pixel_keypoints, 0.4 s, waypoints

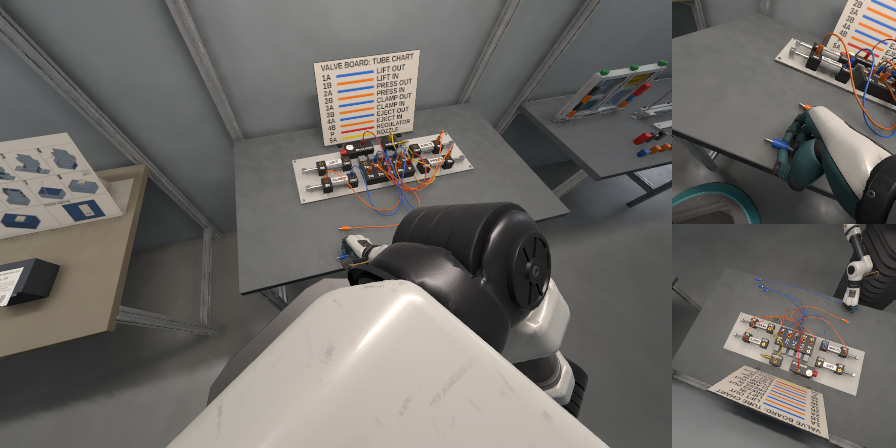R 29 110 743, -33 54 78, -23 -84 49, 3, tips 18 33 106, 18 59 108, 7 44 67, -10 41 60, -22 40 55. Base. Head -45 60. Camera 695, 0 -50 -87

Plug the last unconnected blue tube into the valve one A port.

R523515445510543464508537457t500506497i501493497m500501496r500501497l500501498 B500500500
